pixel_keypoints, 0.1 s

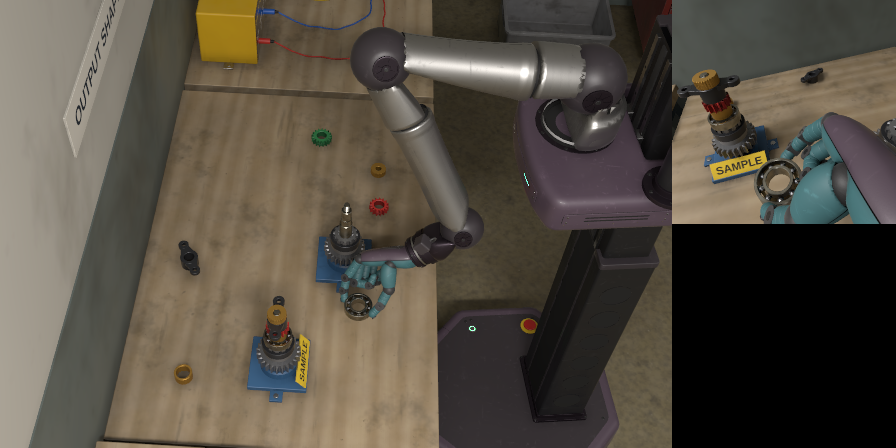R 42 145 1690, -38 90 21, -84 -43 33, 29, tips 14 16 124, 15 76 125, 6 43 65, -9 41 58, -21 40 52. Base. Camera 1536, 2 -62 -78

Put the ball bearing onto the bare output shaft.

R548470497529564499513551496t502521496i503479496m500501498r499501499l500500500 B500500500
